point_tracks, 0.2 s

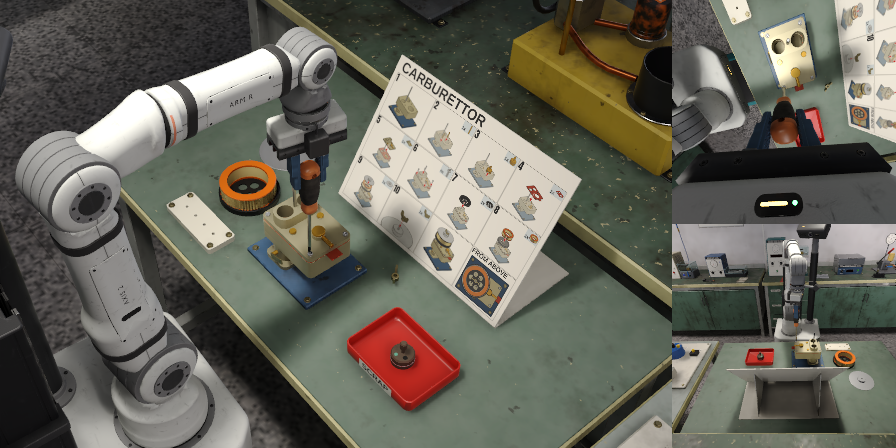R -43 -74 1442, 0 69 73, 90 -31 30, 32. Base. Camera 1292, 0 -68 -73
0: (305.6, 115.8, 1.355)
1: (291.7, 180.6, 1.434)
2: (322.4, 170.6, 1.450)
base: (0.000, 0.000, 0.000)

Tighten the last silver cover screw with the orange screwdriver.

0: (305.3, 116.3, 1.355)
1: (303.2, 179.3, 1.437)
2: (310.9, 172.0, 1.448)
